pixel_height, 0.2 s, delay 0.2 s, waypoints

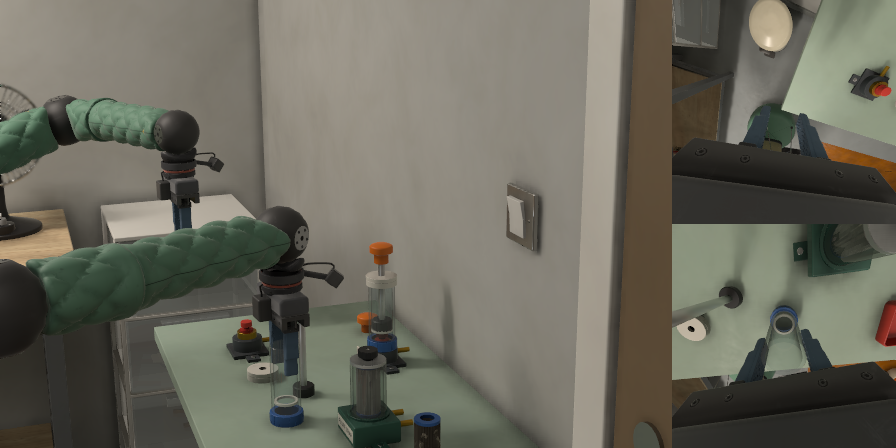R -95 622 1536, 0 100 0, 40 0 -92, 47. L -321 541 2025, 0 100 0, 40 0 -92, 38. Camera 724, -1 25 97, 100 2 0

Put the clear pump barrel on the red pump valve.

R271330142500489500490 L182234183500500500500
